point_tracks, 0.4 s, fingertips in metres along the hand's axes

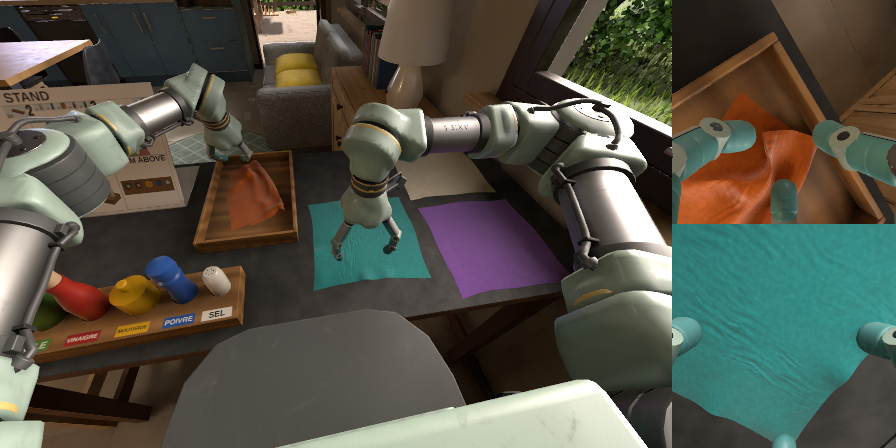R 53 35 524, -1 65 76, 17 75 -64, 103, tips 0 -64 147, 50 29 147, -50 29 147. L -293 -205 703, -15 21 97, -10 -98 19, 41, tips 0 29 147, 25 -14 147, -25 -14 146. Base. Head -10 48. Camera 474, 0 -66 -75
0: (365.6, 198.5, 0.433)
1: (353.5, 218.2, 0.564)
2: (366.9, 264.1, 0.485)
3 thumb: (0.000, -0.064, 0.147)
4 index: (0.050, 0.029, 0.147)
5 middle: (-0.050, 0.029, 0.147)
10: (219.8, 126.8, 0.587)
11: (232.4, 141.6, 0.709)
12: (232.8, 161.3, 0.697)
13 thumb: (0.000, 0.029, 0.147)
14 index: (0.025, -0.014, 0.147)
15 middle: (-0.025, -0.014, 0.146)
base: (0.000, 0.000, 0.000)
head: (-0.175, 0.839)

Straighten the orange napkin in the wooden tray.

0: (332.7, 170.1, 0.424)
1: (327.2, 199.1, 0.547)
2: (333.9, 232.6, 0.490)
3 thumb: (0.000, -0.051, 0.147)
4 index: (0.034, 0.019, 0.147)
5 middle: (-0.034, 0.020, 0.147)
10: (224.6, 127.6, 0.592)
11: (237.0, 141.8, 0.714)
12: (237.8, 161.3, 0.703)
head: (-0.176, 0.839)
